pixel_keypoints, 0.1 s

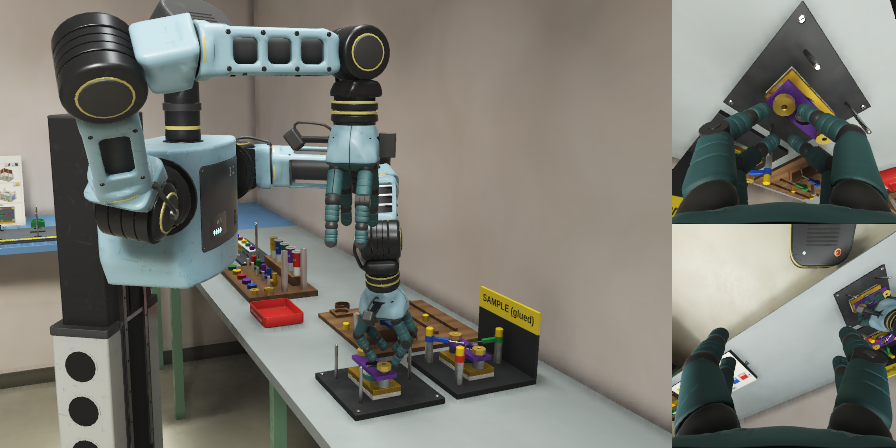R 23 3 911, -1 98 20, 16 -20 97, 112, tips 19 -66 131, 19 66 131, -19 66 131, -19 -66 131. L 92 230 1255, 8 92 38, -92 -8 38, 27, tips 18 21 131, 19 -22 131, -19 -12 128, -19 12 128. Base. Camera 566, 1 -98 -20

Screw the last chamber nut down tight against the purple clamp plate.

R517365500509518500522488500 L550598499530687488558683512t500500500i500500500m500492503r500508503 B500500500
